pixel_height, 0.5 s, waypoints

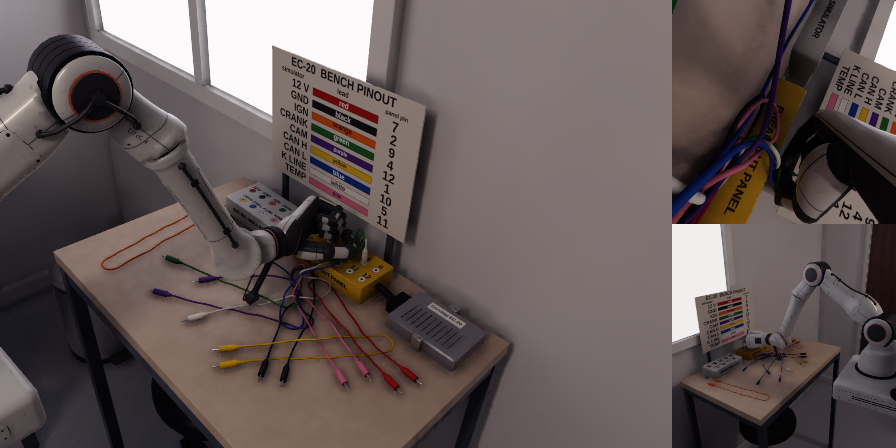R 88 707 952, 97 24 8, -9 -1 100, 0, tips 20 55 155, 26 78 159, 9 64 89, -14 62 79, -31 60 72. Base. Camera 778, 4 57 82, 100 -6 0

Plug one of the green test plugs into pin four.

R356244068500500500500t508528483i505472480m500500500r499500499l500500500 B500500500
